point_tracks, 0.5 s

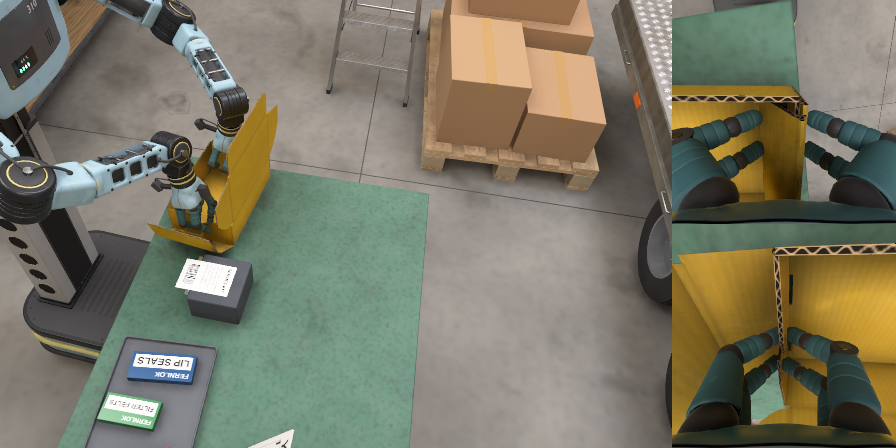R -317 2 1362, 15 73 67, 30 -68 67, 0, tips 19 -5 128, 19 8 127, -19 4 125, -19 -10 130. L -291 -161 1539, -19 57 80, 29 -74 60, 37, tips 19 27 111, 19 -27 111, -19 -27 111, -19 26 111. Base. Camera 1135, 6 -62 -78
0: (185.0, 184.7, 1.282)
1: (199.4, 226.9, 1.355)
2: (203.2, 221.2, 1.369)
3: (0.019, -0.005, 0.128)
4: (0.019, 0.008, 0.127)
5: (-0.019, 0.004, 0.125)
6: (-0.019, -0.010, 0.130)
10: (228.2, 131.6, 1.443)
11: (230.8, 155.5, 1.556)
12: (222.0, 170.1, 1.522)
13: (0.019, 0.027, 0.111)
14: (0.019, -0.027, 0.111)
15: (-0.019, -0.027, 0.111)
16: (-0.019, 0.026, 0.111)
base: (0.000, 0.000, 0.000)

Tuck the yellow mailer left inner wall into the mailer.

0: (185.7, 186.0, 1.284)
1: (200.0, 227.9, 1.358)
2: (203.9, 222.2, 1.371)
3: (0.019, 0.011, 0.118)
4: (0.019, -0.007, 0.119)
5: (-0.019, -0.010, 0.117)
6: (-0.019, 0.005, 0.122)
10: (232.4, 133.5, 1.447)
11: (230.4, 152.8, 1.563)
12: (221.5, 168.1, 1.531)
15: (-0.019, -0.026, 0.111)
